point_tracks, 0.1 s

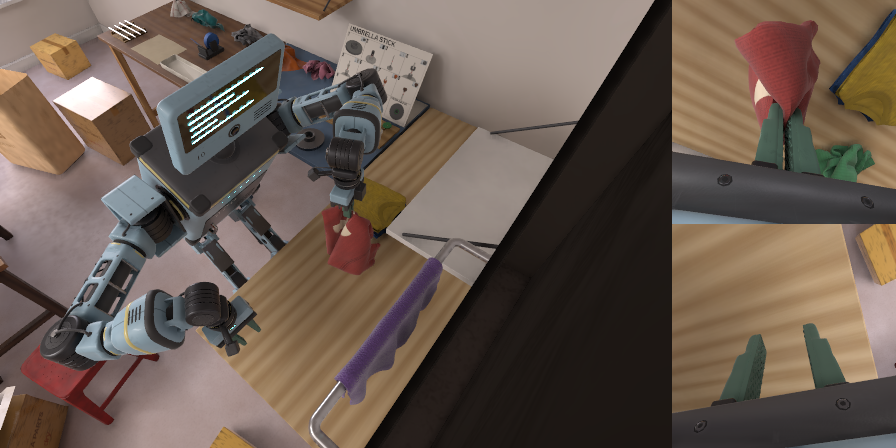R -219 277 933, 27 53 80, -72 66 -20, 36. L 34 -34 1006, 5 60 80, 40 -74 53, 4. Base. Camera 1854, -4 -58 -81
0: (223.6, 317.2, 0.837)
1: (256.5, 325.1, 0.939)
2: (239.5, 341.1, 0.928)
10: (346.2, 179.9, 0.910)
11: (349.3, 207.3, 1.012)
12: (345.8, 213.8, 1.000)
base: (0.000, 0.000, 0.000)

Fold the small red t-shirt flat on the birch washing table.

0: (223.6, 317.1, 0.837)
1: (256.5, 325.0, 0.939)
2: (239.5, 341.0, 0.928)
10: (345.9, 180.4, 0.910)
11: (348.4, 208.6, 1.011)
12: (346.2, 214.1, 1.000)
